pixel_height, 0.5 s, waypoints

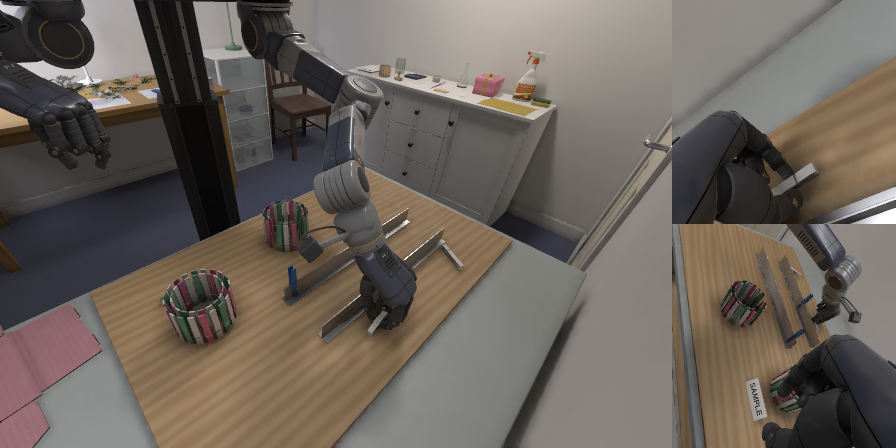R -369 224 423, 0 100 0, 100 0 6, 14, tips 15 26 124, 15 68 125, 7 44 74, -10 41 66, -21 39 59. L 93 449 316, -3 100 2, -78 -4 63, 2, tips 15 -35 124, 16 -60 125, 6 -43 74, -10 -40 65, -21 -39 59. Base. Camera 473, 3 61 79, 100 -4 0

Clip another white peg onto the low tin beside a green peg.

R084159250500500500501t500501500i499500500m500500500r500500499l500500500 L378318022500500500498t500494500i501505500m500500500r500500500l500500500 B500500500
